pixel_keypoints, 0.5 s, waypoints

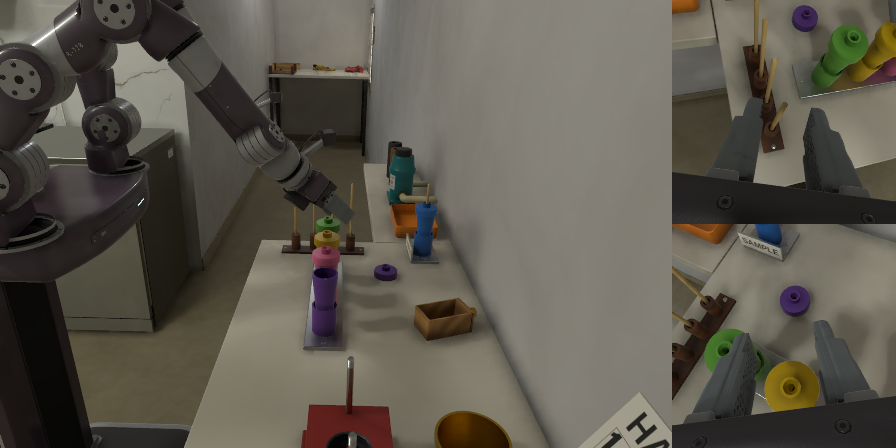R 4 -26 939, 57 49 66, 58 32 -75, 46. L -117 -129 1099, 61 79 6, -36 35 -86, 34. Base. Camera 519, 2 -92 -39

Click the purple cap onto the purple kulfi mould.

R518439564528488561555505558 L417353501 B500500500
